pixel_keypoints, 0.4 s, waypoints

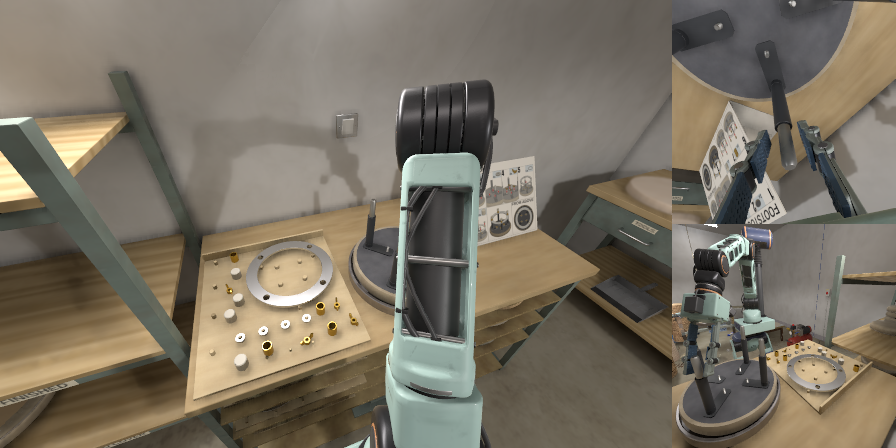R 280 -78 846, 21 44 87, -90 -27 35, 42. Base. Camera 680, 0 -79 -61

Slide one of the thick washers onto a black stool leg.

R578436421585474430565467432 B500500500
